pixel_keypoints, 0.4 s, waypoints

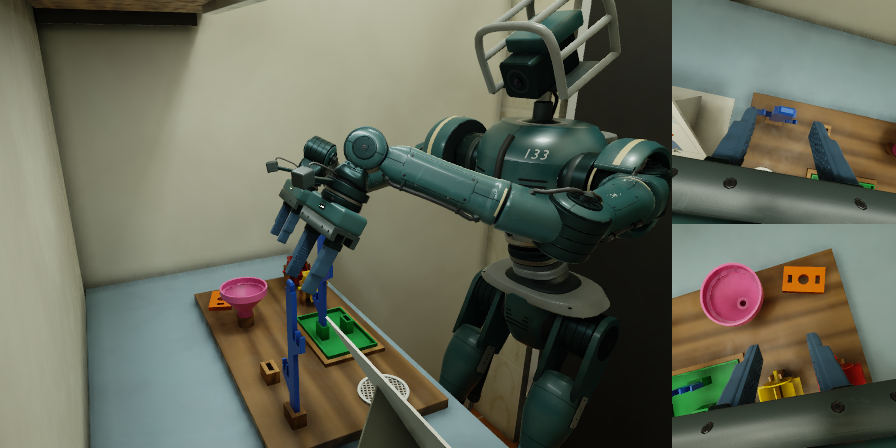R -130 23 1160, -45 89 10, -38 -30 87, 46. L -50 78 746, -46 89 7, -43 -29 85, 54. Base. Camera 588, 0 -95 -32

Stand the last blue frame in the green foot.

R466444500447520500439506500 L484528507442622498455648518 B500500500
